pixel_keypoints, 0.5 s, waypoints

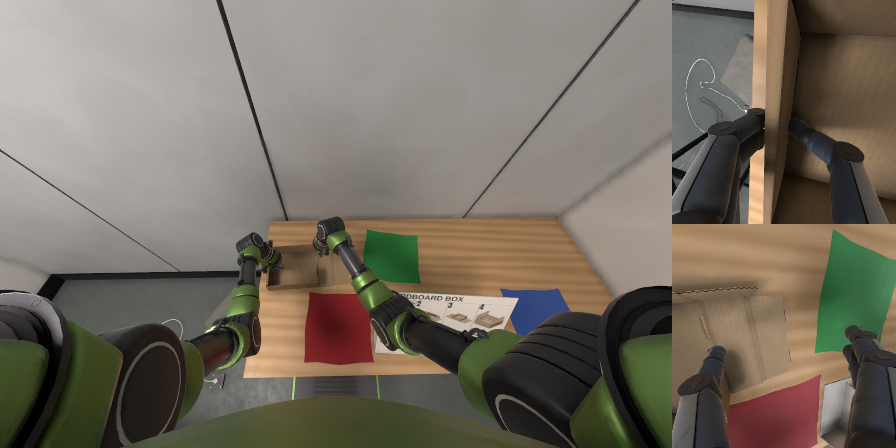R 0 119 966, 37 39 85, 93 -24 -29, 126, tips 0 -75 146, 12 73 147, -12 74 147. L -295 208 1018, -22 56 80, 97 6 22, 4, tips 0 11 143, 12 -9 145, -12 -9 145. Base. Camera 979, 0 -56 -83

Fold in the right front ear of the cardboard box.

R496505546491523543521512543t500500500i500499500m500499500 L434550504436568502434567505t500490496i500519490m500518491 B500500500
